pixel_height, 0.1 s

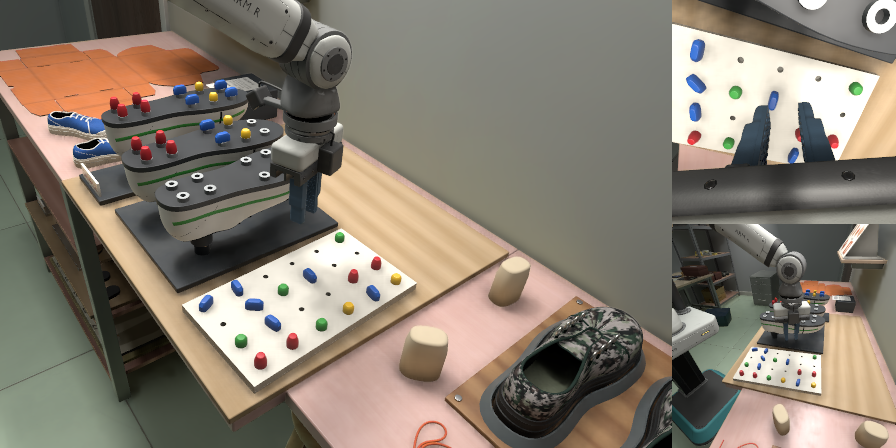R -7 423 614, 0 100 0, 48 0 88, 24. Camera 558, 5 59 81, 100 -9 0

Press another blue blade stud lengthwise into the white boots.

R308232105500519500500
